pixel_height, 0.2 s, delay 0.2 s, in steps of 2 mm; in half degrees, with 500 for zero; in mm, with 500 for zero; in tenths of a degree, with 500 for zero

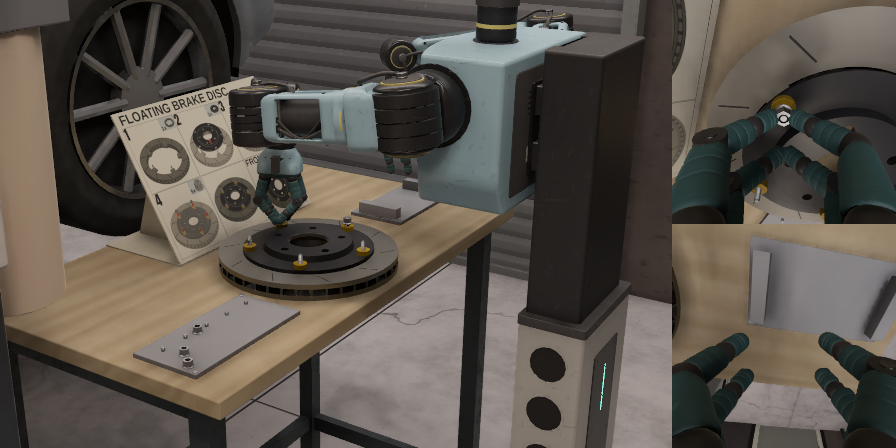R 144 577 1940, 9 99 -4, 40 0 92, 59, tips 19 -37 131, 19 38 131, -19 37 131, -19 -37 131. L -106 629 1754, -2 100 -9, 99 1 -15, 6, tips 19 11 130, 19 -12 130, -19 -4 128, -19 5 128. Base. Camera 1546, 0 35 94, 100 0 0

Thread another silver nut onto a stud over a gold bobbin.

R405161484500500500499t500500500i500500500m500500500r500500500 L272214458499613500494t499477488i502537473m500530477r500470478 B500500500
